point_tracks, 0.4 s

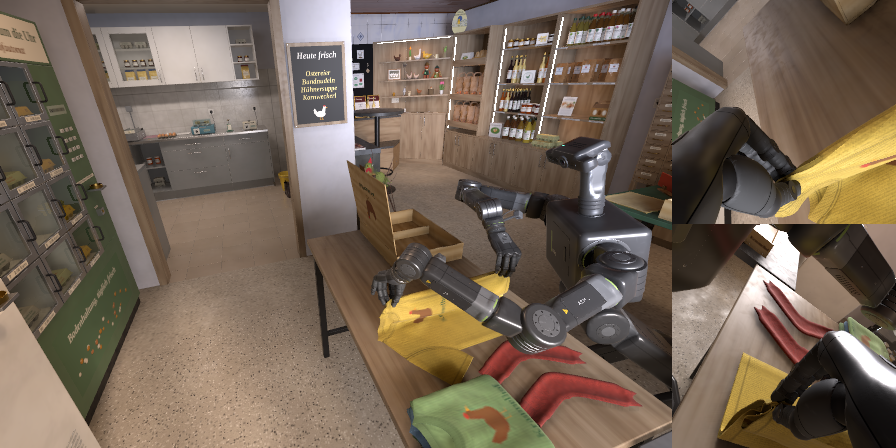R 577 162 1057, 8 95 29, 14 28 -95, 0, tips 9 36 124, 17 49 125, 3 53 126, -13 48 122, -28 49 109. L 170 232 960, 0 92 39, 38 36 -85, 0, tips 14 -34 125, 19 -49 125, 4 -48 125, -12 -46 121, -28 -88 110. Base. Camera 1543, -6 -91 -42
0: (509.9, 237.8, 1.022)
1: (504.8, 270.0, 1.067)
2: (508.7, 272.6, 1.048)
3: (0.009, 0.036, 0.124)
4: (0.017, 0.049, 0.125)
5: (0.003, 0.053, 0.126)
6: (-0.013, 0.048, 0.122)
7: (-0.028, 0.049, 0.109)
10: (393.5, 264.9, 0.914)
11: (392.3, 301.0, 0.952)
12: (388.9, 297.3, 0.969)
13: (0.014, -0.034, 0.125)
14: (0.019, -0.049, 0.125)
15: (0.004, -0.048, 0.125)
16: (-0.012, -0.046, 0.121)
17: (-0.028, -0.088, 0.110)
base: (0.000, 0.000, 0.000)

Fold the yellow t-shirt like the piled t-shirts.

0: (503.1, 240.6, 1.052)
1: (498.5, 271.8, 1.097)
2: (502.2, 274.3, 1.078)
3: (0.018, 0.062, 0.114)
4: (0.020, 0.035, 0.119)
5: (0.005, 0.044, 0.123)
6: (-0.012, 0.047, 0.122)
10: (388.9, 266.6, 0.946)
11: (388.7, 301.8, 0.982)
12: (385.4, 298.2, 0.999)
13: (0.017, -0.060, 0.115)
14: (0.019, -0.035, 0.119)
15: (0.005, -0.043, 0.122)
16: (-0.012, -0.047, 0.121)
17: (-0.028, -0.089, 0.110)
